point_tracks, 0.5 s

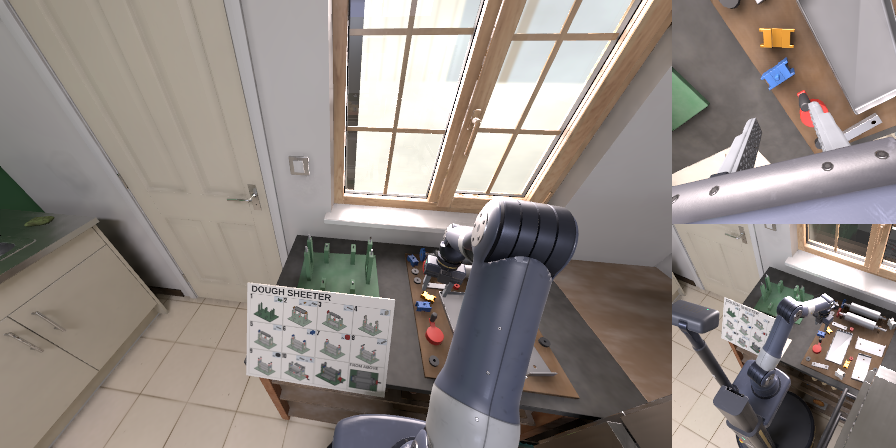R 334 223 759, -7 82 56, 93 25 -26, 55. Base. Camera 798, 0 -79 -61
0: (445.8, 263.0, 0.692)
1: (422.2, 285.1, 0.769)
2: (445.4, 292.3, 0.750)
base: (0.000, 0.000, 0.000)

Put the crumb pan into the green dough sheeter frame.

0: (470.3, 276.7, 0.684)
1: (445.7, 299.1, 0.758)
2: (468.5, 300.5, 0.755)
